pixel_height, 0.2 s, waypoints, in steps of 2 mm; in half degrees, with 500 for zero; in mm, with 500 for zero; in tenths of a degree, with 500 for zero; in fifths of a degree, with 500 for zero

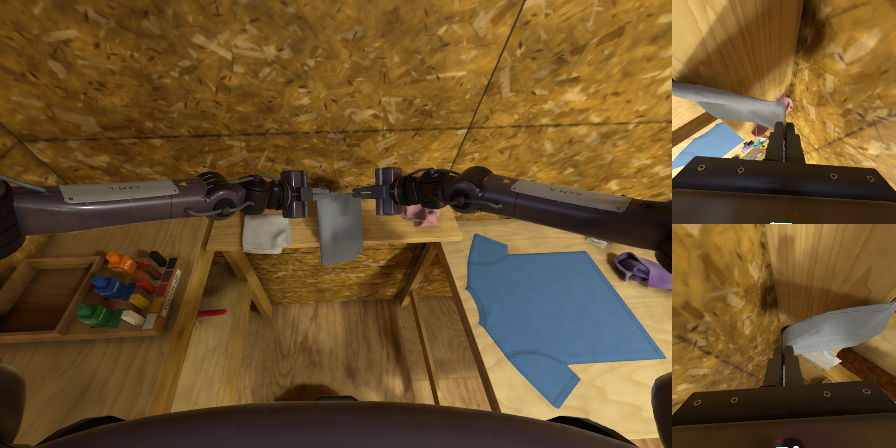R 58 497 495, -71 52 47, 4 70 -72, 3. L -33 501 495, 68 51 52, -3 -69 72, 2. Base. Head 0 52. Camera 1636, 0 79 62, 100 0 0

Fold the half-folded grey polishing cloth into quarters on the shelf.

R356188568501500500503 L322189566501500500498 B500500500 E500500
